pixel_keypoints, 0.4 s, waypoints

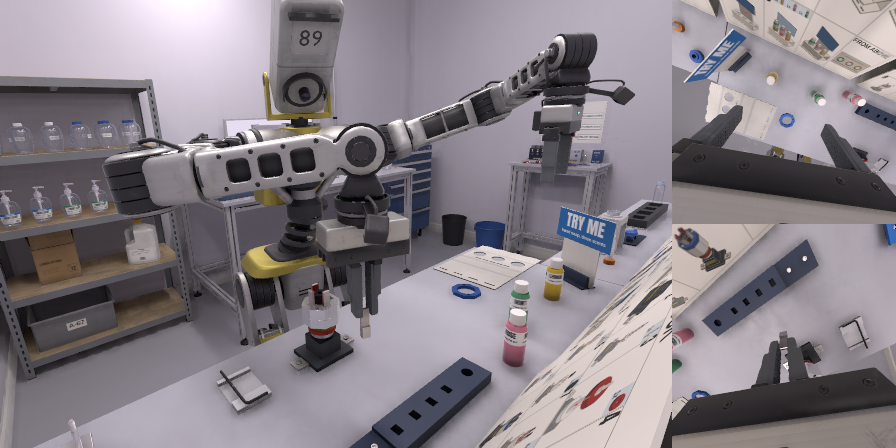R 38 110 486, 4 96 27, -94 13 -31, 11. L 419 -100 686, 4 96 28, -66 24 -71, 110. Base. Camera 394, -4 -96 -28

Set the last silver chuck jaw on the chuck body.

R508461568514577570508585561 L725323501707428501723415500 B499500500
